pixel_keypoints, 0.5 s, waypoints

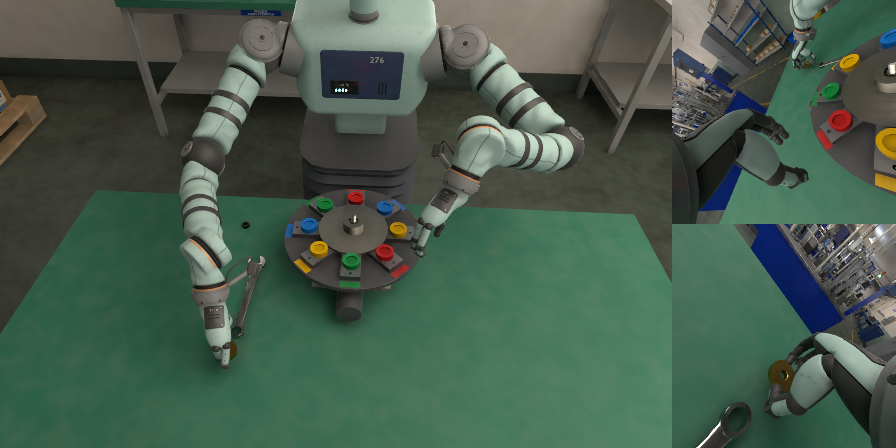R -203 243 891, 0 71 70, 13 70 -71, 19, tips 14 17 91, 14 60 92, 6 37 53. L 173 32 888, 1 71 71, 66 -53 53, 48, tips 13 -9 105, 17 -70 105, 4 -69 105. Base. Camera 822, -1 -71 -70

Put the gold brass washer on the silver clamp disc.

R447512532450570522454583536t501507497i501491497m500500500 L600452500600510498582538502t500500500i500500500m500500500 B500500500
